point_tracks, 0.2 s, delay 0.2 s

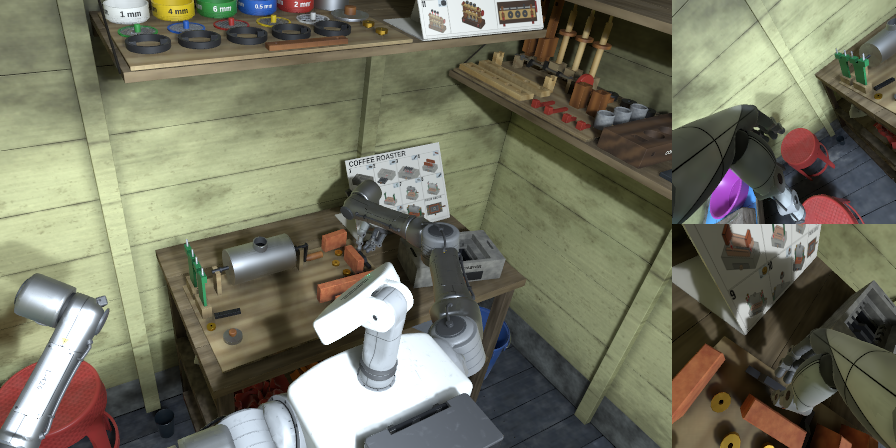R 95 79 1872, -39 85 37, 78 8 62, 19, tips 16 33 135, 25 68 136, 7 68 136, -11 44 71. L -551 235 1131, -7 82 58, 48 53 -70, 104, tips 9 10 133, 25 -112 135, 7 -113 135, -11 -113 131. Base. Camera 1202, 7 -81 -58
0: (377.1, 216.4, 1.828)
1: (358.4, 245.7, 1.860)
2: (366.9, 246.3, 1.884)
3: (0.016, 0.033, 0.135)
4: (0.025, 0.068, 0.136)
5: (0.007, 0.068, 0.136)
6: (-0.011, 0.044, 0.071)
10: (57.1, 293.1, 1.062)
11: (74.6, 356.7, 1.088)
12: (66.4, 316.5, 1.174)
13: (0.009, 0.010, 0.133)
14: (0.025, -0.112, 0.135)
15: (0.007, -0.113, 0.135)
16: (-0.011, -0.113, 0.131)
base: (0.000, 0.000, 0.000)

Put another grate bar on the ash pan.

0: (375.8, 223.5, 1.843)
1: (357.3, 252.4, 1.875)
2: (365.7, 253.0, 1.900)
3: (0.016, 0.032, 0.135)
4: (0.025, 0.069, 0.136)
5: (0.007, 0.069, 0.136)
6: (-0.011, 0.044, 0.070)
10: (57.2, 293.1, 1.062)
11: (74.6, 356.7, 1.088)
12: (66.4, 316.5, 1.175)
